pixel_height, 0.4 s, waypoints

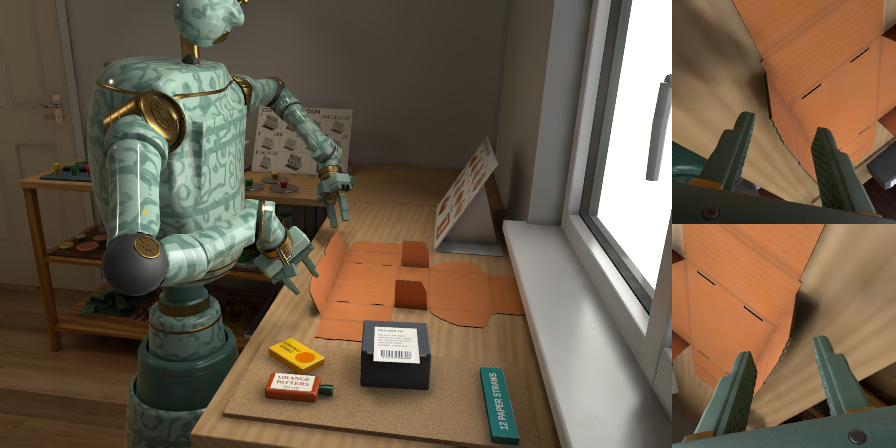R -64 517 1136, 38 80 46, -73 57 -38, 44. L 14 519 1547, 19 80 -57, 56 -56 -60, 45. Base. Camera 610, 0 32 95, 100 -1 0

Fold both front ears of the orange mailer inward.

R312293048493503495500 L340237048505495493500 B500500500
